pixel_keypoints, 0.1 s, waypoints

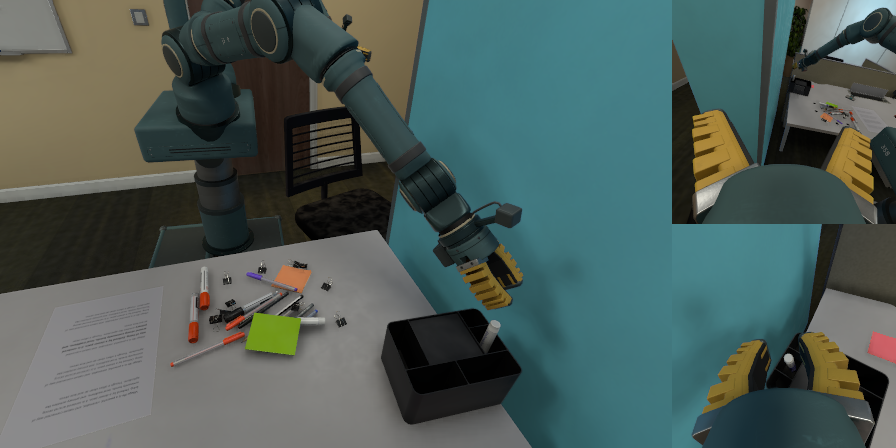R 256 100 502, 58 81 -5, -64 42 -64, 34. L 53 -547 1078, 36 68 -64, -93 17 -33, 87. Camera 570, 4 -82 -58

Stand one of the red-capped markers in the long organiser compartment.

R620494488673577486663603491 L502227495499245493531245497
